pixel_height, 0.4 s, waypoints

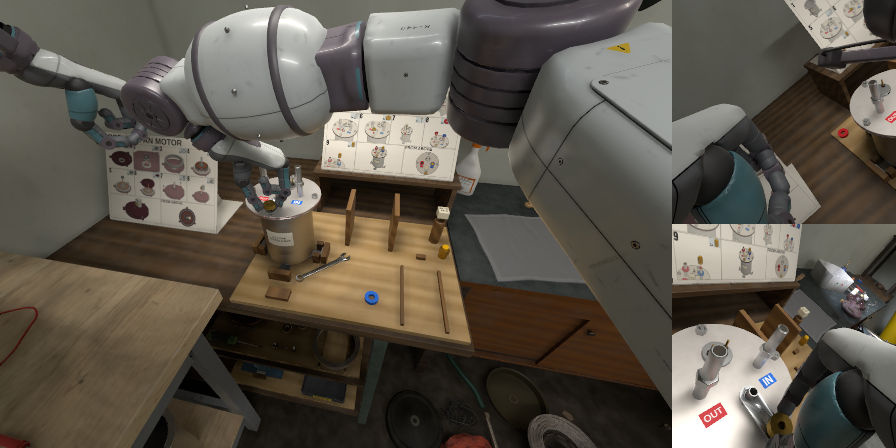R -146 317 459, -1 100 1, 96 1 28, 12, tips 21 35 154, 24 78 155, 9 56 87. L -413 204 491, 0 100 0, -37 0 -93, 0, tips 24 -48 133, 28 -65 135, 9 -55 85. Base. Head 11 40. Camera 575, 0 64 77, 100 0 0

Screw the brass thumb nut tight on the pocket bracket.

R268200259500500500505t492498500i509503500m500500499 L129145371t501498500i500501499m500500500
